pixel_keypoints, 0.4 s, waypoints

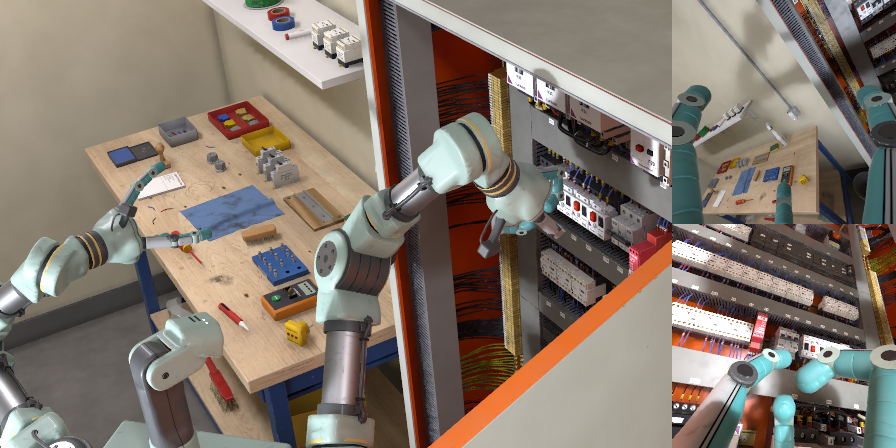R 314 5 1606, 61 43 67, -37 -59 72, 9, tips 0 0 146, 16 9 108, -16 9 108. L -272 -17 1883, 74 -36 57, 67 42 -62, 142, tips 0 82 147, 71 -41 147, -71 -41 147. Camera 2452, -12 -86 -50

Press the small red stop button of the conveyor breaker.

R654451551719498536711476538i500500500m501499501 L279522500368514500312455500
